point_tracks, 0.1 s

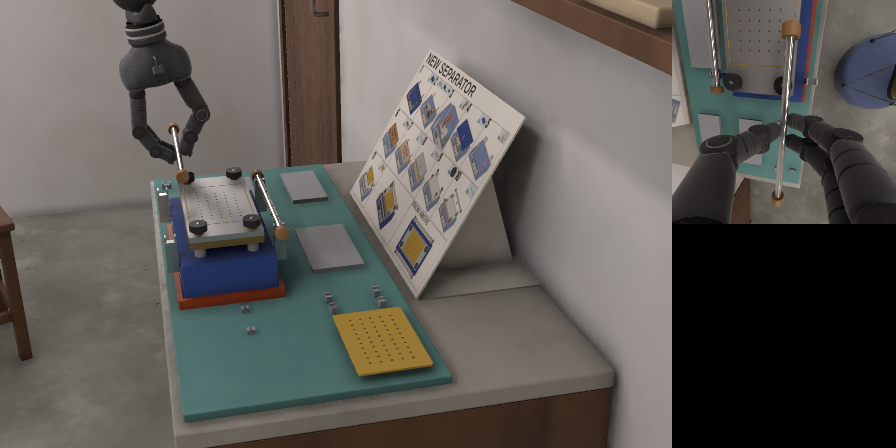R -262 -127 1515, 16 89 43, -96 24 -14, 5, tips 0 -15 176, 15 12 178, -15 12 178. Base. Camera 650, -2 -91 -41
0: (156.5, 75.5, 1.463)
1: (182.0, 143.8, 1.516)
2: (167.2, 147.3, 1.513)
3: (0.000, -0.015, 0.176)
4: (0.015, 0.012, 0.178)
5: (-0.015, 0.012, 0.178)
base: (0.000, 0.000, 0.000)

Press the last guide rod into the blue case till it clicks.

0: (145.9, 87.1, 1.413)
1: (175.8, 156.3, 1.466)
2: (163.5, 160.0, 1.464)
3: (0.000, -0.003, 0.171)
4: (0.015, 0.002, 0.174)
5: (-0.015, 0.001, 0.173)
